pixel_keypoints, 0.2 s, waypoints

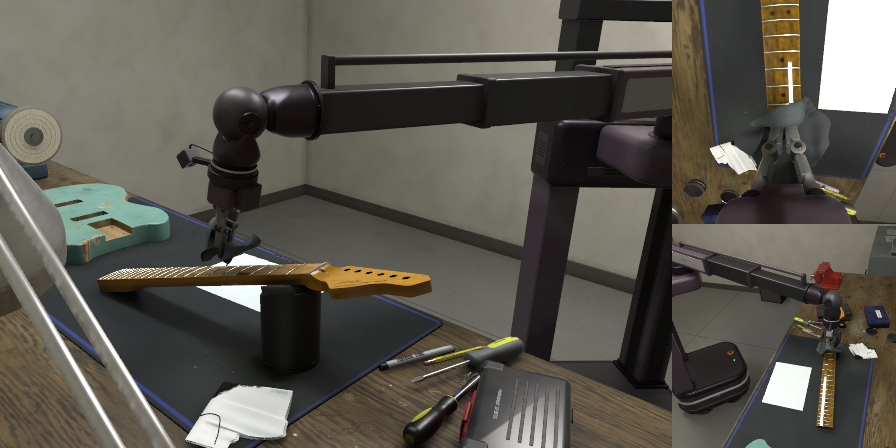R -164 27 882, -19 88 44, 54 -27 79, 2. Camera 484, 3 -94 -34

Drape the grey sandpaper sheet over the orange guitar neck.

R398418502382534500394525504
